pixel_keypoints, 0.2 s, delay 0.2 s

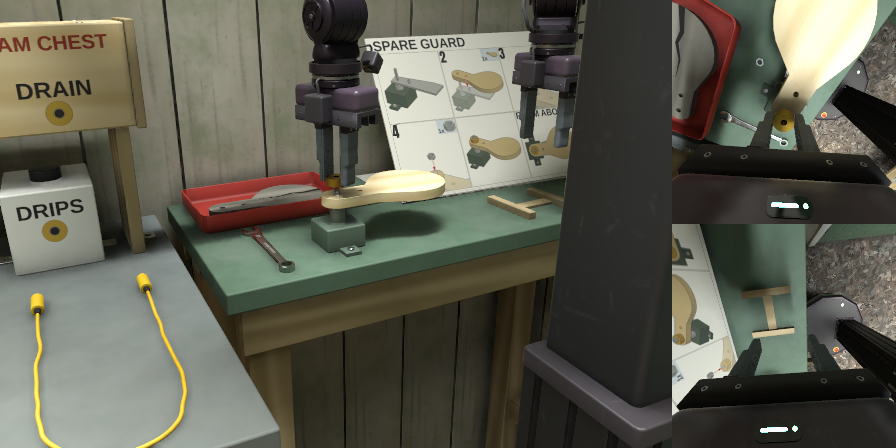R 322 -139 933, 2 94 35, 42 31 -85, 64. L 2 -70 834, 2 94 35, 75 22 -63, 29. Base. Camera 330, -2 -94 -35

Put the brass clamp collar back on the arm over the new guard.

R713247500686359500725373500 L499310506506441516495438495 B500500500
